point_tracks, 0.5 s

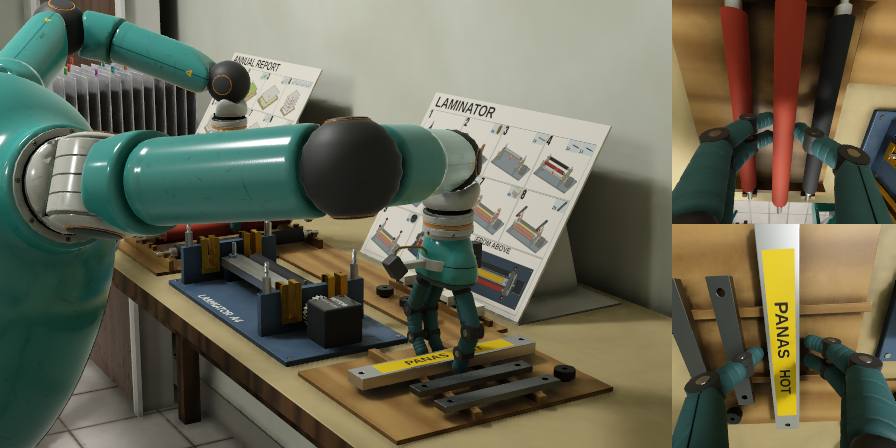R 130 154 1342, 0 97 24, -49 -21 84, 44, tips 0 -32 146, 12 30 147, -12 30 147. L -178 -5 1900, 0 97 24, 49 21 -85, 18, tips 0 18 145, 12 -18 146, -12 -18 146. Base. Camera 1308, 0 -97 -24
0: (446.2, 255.3, 1.313)
1: (459.2, 360.2, 1.315)
2: (428.2, 343.6, 1.369)
3: (0.000, -0.032, 0.146)
4: (0.012, 0.030, 0.147)
5: (-0.012, 0.030, 0.147)
10: (229.0, 150.0, 1.871)
11: (234.9, 222.1, 1.884)
12: (225.6, 217.4, 1.916)
13: (0.000, 0.018, 0.145)
14: (0.012, -0.018, 0.146)
15: (-0.012, -0.018, 0.146)
base: (0.000, 0.000, 0.000)

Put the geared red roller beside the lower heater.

0: (446.1, 255.2, 1.312)
1: (459.1, 360.2, 1.314)
2: (428.1, 343.5, 1.369)
4: (0.012, 0.029, 0.147)
5: (-0.012, 0.029, 0.147)
10: (223.3, 105.2, 1.795)
11: (231.9, 179.2, 1.819)
12: (229.6, 175.9, 1.841)
13: (0.000, 0.004, 0.139)
14: (0.012, -0.007, 0.143)
15: (-0.012, -0.005, 0.142)
